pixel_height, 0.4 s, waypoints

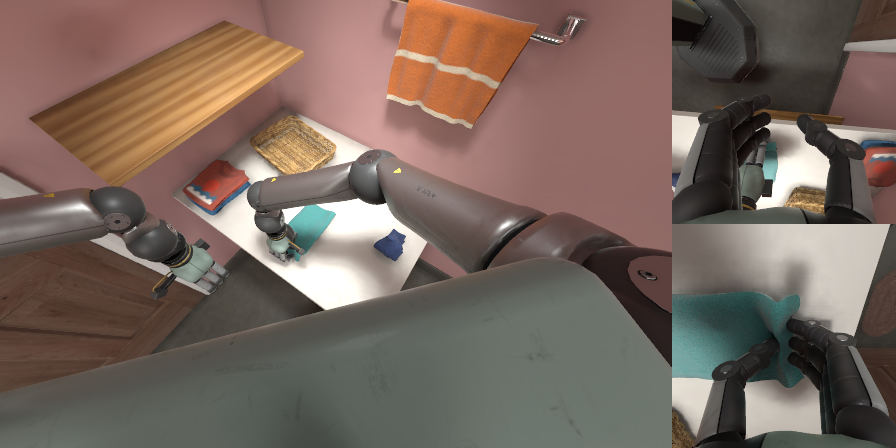R -168 777 326, 3 100 5, -53 5 -85, 10, tips 0 -15 145, 23 12 146, 0 13 148, -23 10 147. L -337 631 190, 0 100 1, -84 -1 55, 30, tips 0 24 145, 23 -23 146, 0 -23 147, -23 -23 147. Base. Camera 798, 0 88 48, 100 0 0

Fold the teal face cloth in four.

R288246028500500500490t500498500i500494501m500491499r500492500 L210273166500500500501t500500500i500501500m500500500r500500500 B500500500
